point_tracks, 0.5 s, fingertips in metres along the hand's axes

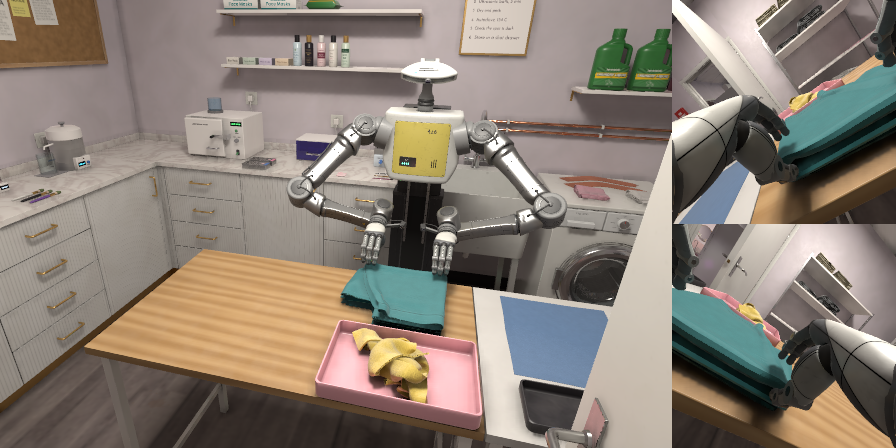R 126 128 1386, -18 97 -17, -22 -21 -95, 49, tips 13 18 134, 25 83 135, 6 83 135, -11 84 132. L 327 155 1331, -17 97 -18, 22 21 95, 49, tips 13 -18 134, 24 -83 135, 6 -83 135, -11 -83 131. Base. Camera 730, 2 -92 -40
0: (378.0, 226.6, 1.407)
1: (373.6, 262.3, 1.419)
2: (370.8, 259.7, 1.353)
3 thumb: (0.013, 0.018, 0.134)
4 index: (0.025, 0.083, 0.135)
5 middle: (0.006, 0.083, 0.135)
6 ring: (-0.011, 0.084, 0.132)
10: (440.8, 234.8, 1.352)
11: (435.9, 271.9, 1.364)
12: (436.2, 269.8, 1.299)
13 thumb: (0.013, -0.018, 0.134)
14 index: (0.024, -0.083, 0.135)
15 middle: (0.006, -0.083, 0.135)
16 ring: (-0.011, -0.083, 0.131)
base: (0.000, 0.000, 0.000)

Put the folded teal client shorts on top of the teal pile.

0: (378.9, 223.8, 1.418)
1: (374.5, 259.3, 1.430)
2: (371.8, 256.6, 1.364)
3 thumb: (0.014, 0.018, 0.134)
4 index: (0.025, 0.084, 0.135)
10: (441.1, 232.0, 1.363)
11: (436.3, 268.8, 1.374)
12: (436.6, 266.6, 1.310)
13 thumb: (0.013, -0.019, 0.134)
